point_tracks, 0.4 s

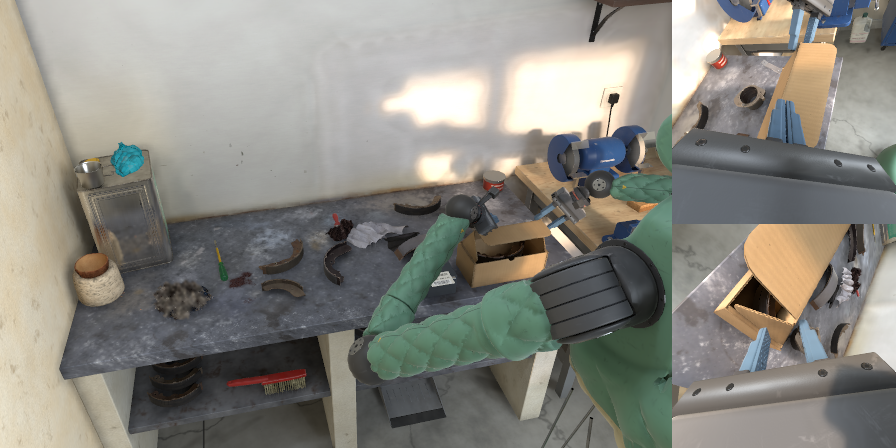R 680 -5 1789, -69 57 45, -69 -71 -14, 40. L 486 -13 1677, 65 12 75, 35 83 -44, 0. Base. Camera 1209, -4 -82 -57
0: (574.1, 200.0, 1.735)
1: (547.5, 228.0, 1.793)
2: (536.0, 215.0, 1.785)
10: (474.9, 213.3, 1.587)
11: (494.5, 221.4, 1.672)
12: (491.3, 216.0, 1.681)
base: (0.000, 0.000, 0.000)

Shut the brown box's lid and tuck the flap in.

0: (574.1, 200.0, 1.735)
1: (547.6, 228.0, 1.793)
2: (536.1, 215.2, 1.785)
10: (486.1, 218.2, 1.580)
11: (504.4, 223.2, 1.669)
12: (498.4, 218.0, 1.681)
